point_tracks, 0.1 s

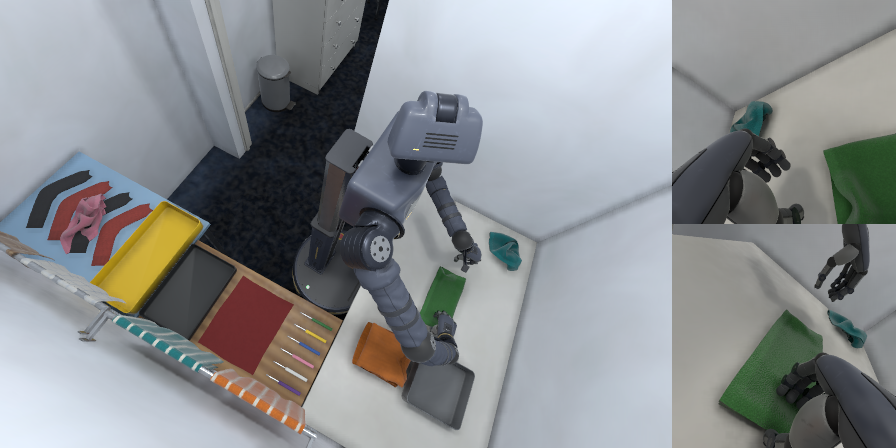R 422 420 1283, -7 28 96, 47 -84 27, 39, tips 15 18 124, 21 72 125, 4 72 125, -13 70 122, -27 75 109. L 551 161 1302, -12 37 92, -99 -13 -7, 40, tips 15 -19 124, 21 -75 125, 4 -74 125, -12 -75 122, -28 -77 109. Base. Camera 2085, 12 -37 -92
0: (445.3, 322.3, 1.168)
1: (430.9, 327.5, 1.275)
2: (436.2, 314.8, 1.291)
3: (0.015, 0.018, 0.124)
4: (0.021, 0.072, 0.125)
5: (0.004, 0.072, 0.125)
6: (-0.013, 0.070, 0.122)
7: (-0.027, 0.075, 0.109)
10: (477.0, 252.2, 1.191)
11: (455.1, 259.2, 1.300)
12: (468.4, 260.9, 1.304)
13: (0.015, -0.019, 0.124)
14: (0.021, -0.075, 0.125)
15: (0.004, -0.074, 0.125)
16: (-0.012, -0.075, 0.122)
17: (-0.028, -0.077, 0.109)
base: (0.000, 0.000, 0.000)

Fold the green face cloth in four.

0: (444.8, 321.9, 1.172)
1: (431.5, 324.6, 1.282)
2: (435.2, 315.8, 1.292)
3: (0.015, 0.022, 0.124)
4: (0.021, 0.068, 0.125)
5: (0.004, 0.066, 0.125)
6: (-0.013, 0.064, 0.122)
7: (-0.027, 0.072, 0.109)
10: (477.2, 252.3, 1.192)
11: (455.2, 259.3, 1.300)
12: (468.5, 261.0, 1.304)
15: (0.004, -0.075, 0.125)
